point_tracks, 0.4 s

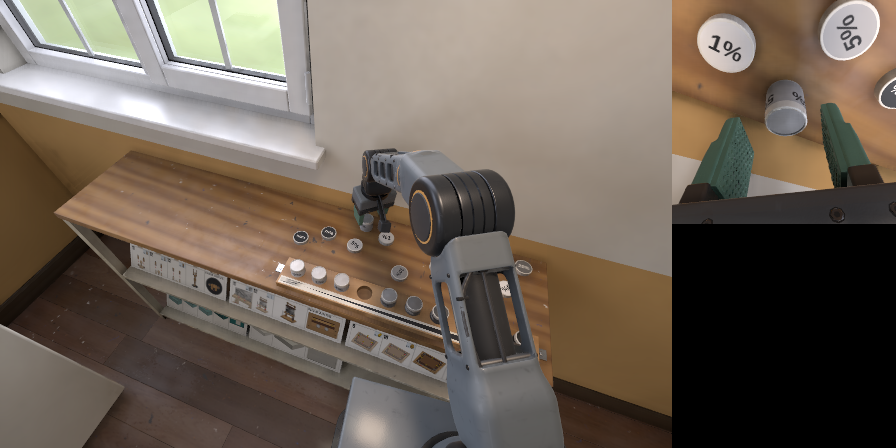R 90 -26 865, -4 54 84, -94 27 -22, 54. Base. Camera 718, 0 -64 -77
0: (375.2, 184.4, 0.764)
1: (381.4, 209.7, 0.873)
2: (356.0, 216.9, 0.857)
base: (0.000, 0.000, 0.000)

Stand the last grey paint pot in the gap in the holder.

0: (373.7, 189.9, 0.783)
1: (379.9, 214.0, 0.891)
2: (355.1, 221.1, 0.875)
